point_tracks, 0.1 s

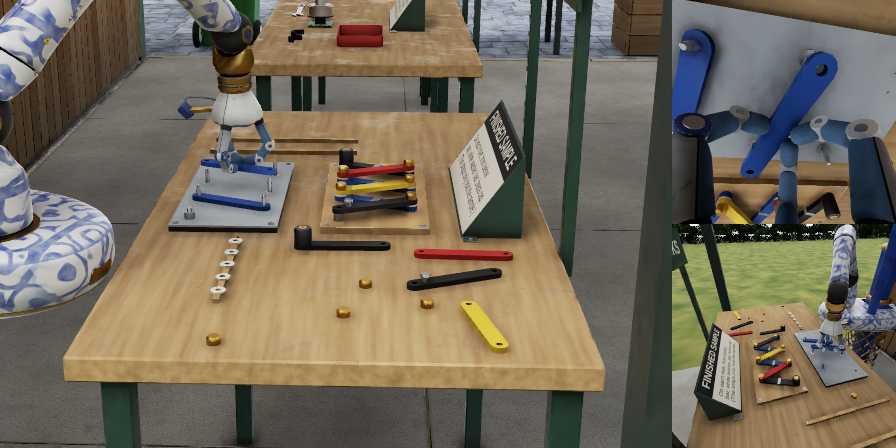R -174 -100 2033, 2 92 39, 42 -36 83, 18, tips 0 -23 131, 8 11 129, -9 11 129. Base. Camera 1491, 0 -94 -34
0: (235.1, 104.1, 1.987)
1: (233.8, 171.2, 2.017)
2: (244.1, 164.5, 2.049)
3: (0.000, -0.023, 0.131)
4: (0.008, 0.011, 0.129)
5: (-0.009, 0.011, 0.129)
base: (0.000, 0.000, 0.000)

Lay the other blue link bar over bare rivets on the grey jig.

0: (235.2, 106.4, 1.988)
1: (235.9, 172.1, 2.025)
2: (242.2, 168.0, 2.044)
3: (0.000, -0.013, 0.126)
4: (0.005, 0.003, 0.123)
5: (-0.005, 0.003, 0.123)
